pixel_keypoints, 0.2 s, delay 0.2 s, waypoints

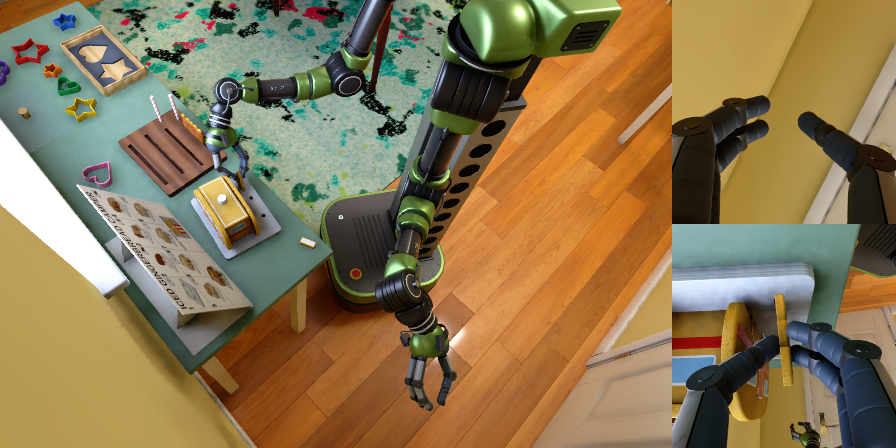R -292 -148 1309, 29 83 48, 80 -49 36, 3, tips 0 -10 145, 12 10 146, -12 10 146. L 200 361 912, 4 99 -12, 88 2 47, 24, tips 0 21 145, 12 -20 147, -12 -20 147. Base. Camera 1927, 7 -47 -88

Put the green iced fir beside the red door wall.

R384371504399427505403424503t500508496i500493498m500493498 L592671501603757499588761502t500500500i500500500m500500500 B500499500
